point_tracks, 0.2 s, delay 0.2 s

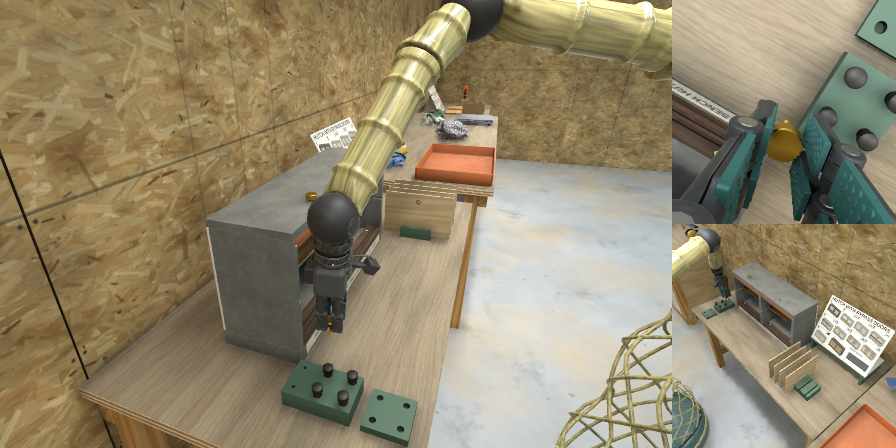R -9 184 749, -2 83 55, -16 54 -83, 22. Base. Camera 632, -1 -91 -42
0: (331.3, 269.4, 0.683)
1: (332.1, 308.2, 0.766)
2: (328.3, 324.1, 0.731)
base: (0.000, 0.000, 0.000)

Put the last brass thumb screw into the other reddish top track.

0: (356.1, 224.6, 0.707)
1: (353.4, 268.1, 0.786)
2: (354.9, 274.9, 0.770)
